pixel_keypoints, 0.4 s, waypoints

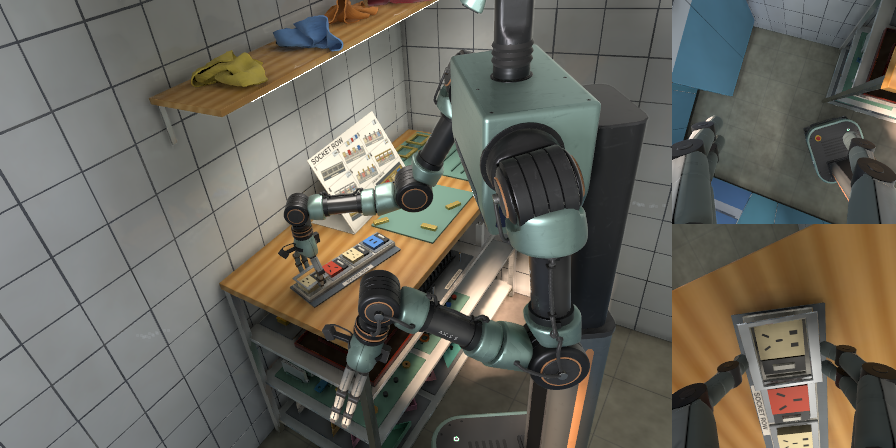R -72 150 1500, 14 81 57, -56 -40 72, 75, tips 0 -46 146, 12 45 147, -12 47 146. L 37 311 957, -15 81 57, 39 -48 79, 126, tips 0 75 145, 12 -74 147, -12 -74 147. Base. Camera 1011, -15 -82 -56

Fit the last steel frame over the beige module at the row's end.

R469529504483587505469567499t500514499i500489499m500487499 L530677501 B500500500
